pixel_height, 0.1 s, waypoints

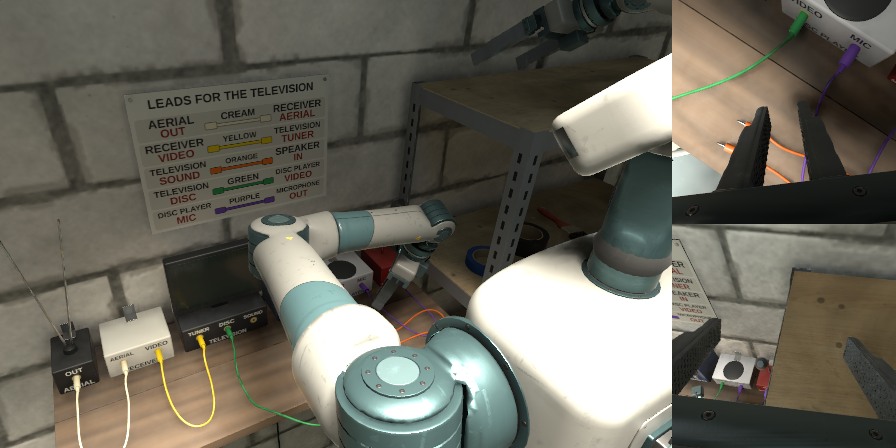R 332 197 960, -51 59 62, 83 14 54, 128. L 128 728 857, -34 93 15, 35 -3 94, 29. Base. Camera 817, 2 52 85, 100 -3 0

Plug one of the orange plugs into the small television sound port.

R500058621500500500500 L383305088499481498500 B500501500
